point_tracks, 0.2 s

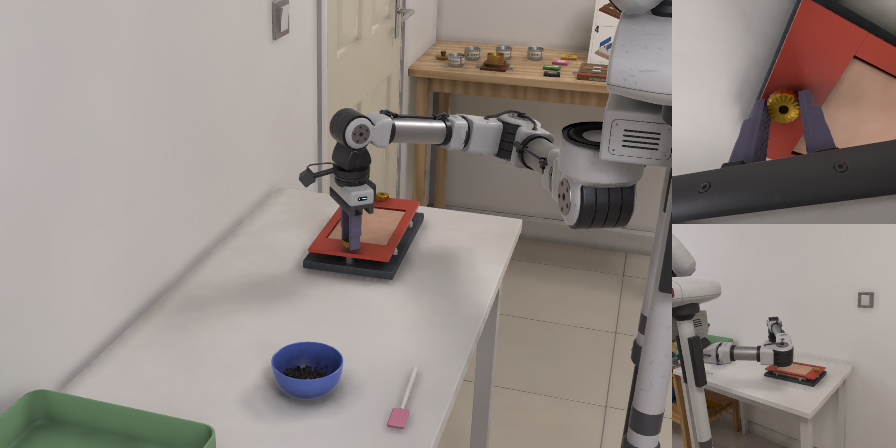R 29 30 1801, 0 91 41, -36 -38 85, 28. Base. Camera 825, 0 -91 -41
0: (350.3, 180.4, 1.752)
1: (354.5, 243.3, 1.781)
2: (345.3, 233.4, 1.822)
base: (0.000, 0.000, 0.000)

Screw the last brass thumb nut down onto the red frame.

0: (349.4, 181.4, 1.753)
1: (348.3, 241.5, 1.793)
2: (349.9, 237.2, 1.811)
